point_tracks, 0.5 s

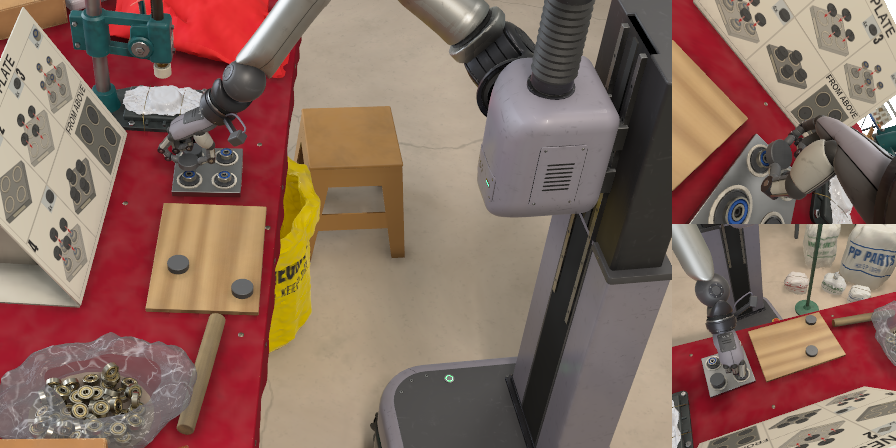R -253 -104 1921, -5 71 70, -100 -7 0, 19, tips 14 17 91, 14 60 91, 5 38 53, -9 35 47. Base. Camera 1322, 4 -72 -70
0: (184.1, 107.4, 1.837)
1: (198.7, 163.2, 1.921)
2: (176.2, 161.7, 1.921)
3: (0.014, 0.017, 0.091)
4: (0.014, 0.060, 0.091)
5: (0.005, 0.038, 0.053)
6: (-0.009, 0.035, 0.047)
base: (0.000, 0.000, 0.000)

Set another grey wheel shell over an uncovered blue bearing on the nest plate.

0: (186.1, 109.8, 1.868)
1: (194.9, 171.0, 1.937)
2: (181.3, 170.1, 1.937)
3: (0.014, 0.024, 0.089)
4: (0.015, 0.053, 0.089)
